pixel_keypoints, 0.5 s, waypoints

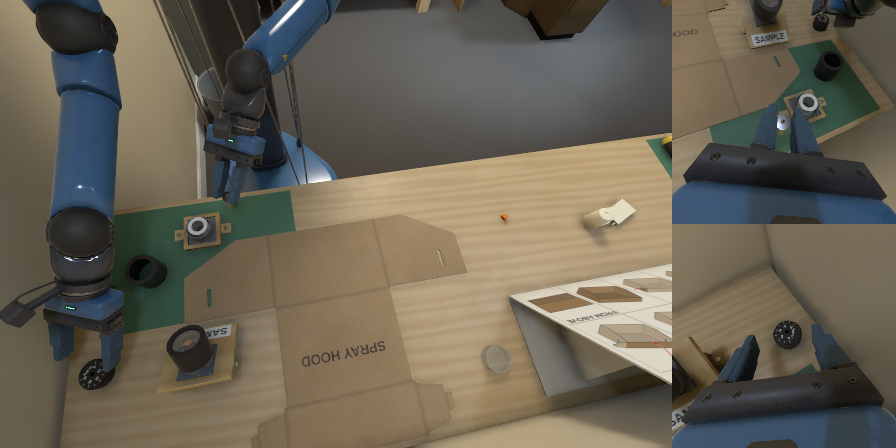R -419 222 518, -19 94 28, -98 -20 3, 74. L -215 -59 601, -29 90 32, -94 -33 8, 22. Base. Camera 649, 5 -37 -93

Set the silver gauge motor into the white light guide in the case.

R250601500 L384365514364449511372455512
